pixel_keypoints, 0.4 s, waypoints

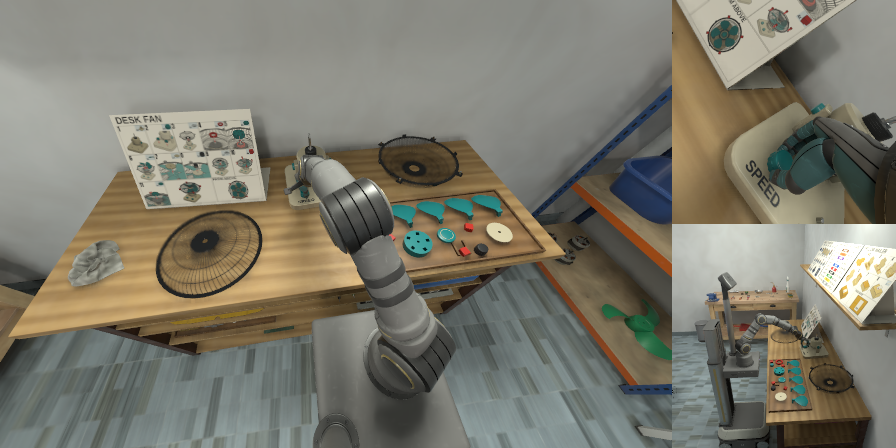R -114 -108 790, 0 60 80, -40 -74 55, 23, tips 8 24 103, 14 59 106, 2 61 106. Base. Head -9 53. Camera 607, 0 -61 -80

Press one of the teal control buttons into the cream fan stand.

R459421476466467482464458473t508527488i503475491m502484494 B500500500
